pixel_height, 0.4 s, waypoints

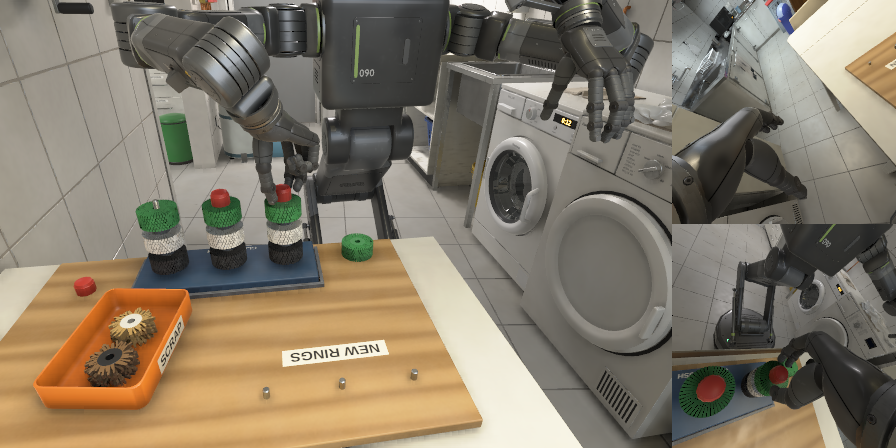R -81 253 556, 0 100 1, 47 -1 88, 38, tips 15 20 125, 24 74 126, 6 73 125, -10 40 66, -22 39 60. L 372 162 614, 0 100 0, -20 0 98, 96, tips 15 12 123, 21 -106 124, 4 -106 125, -13 -107 122, -28 -104 102. Base. Camera 421, 0 49 87, 100 -1 0

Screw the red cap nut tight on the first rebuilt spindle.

R280188168499500500496t500503500i500496500m500498500r500500499l500500500 L570121259 B500500500
